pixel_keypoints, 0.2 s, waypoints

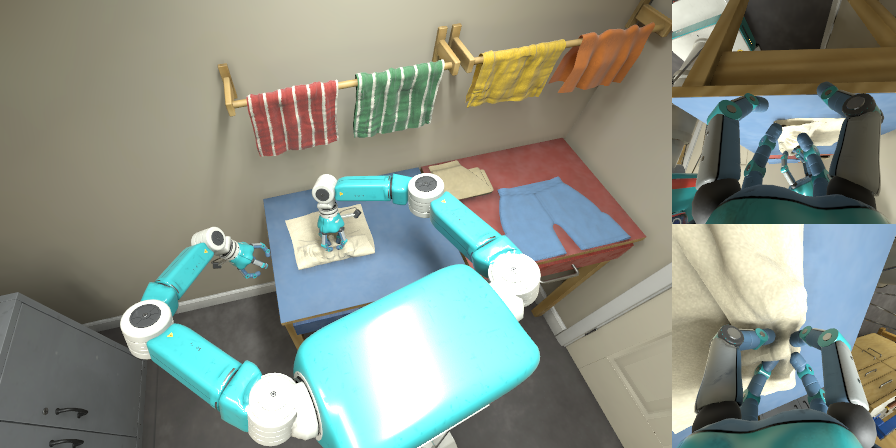R -6 71 1179, 12 82 56, -57 52 -63, 26, tips 0 -22 120, 17 0 119, 0 18 119, -17 0 119. L -235 127 1143, 53 37 76, -73 -27 63, 52, tips 0 53 123, 31 0 123, 0 -12 123, -32 0 123. Base. Camera 1868, -5 -56 -83

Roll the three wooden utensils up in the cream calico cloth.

R492485500500527495494536500t500504499i497500499m500497499r504500499 L398540500420553497431563503t500499500i500500500m500500500r500500500 B500500500
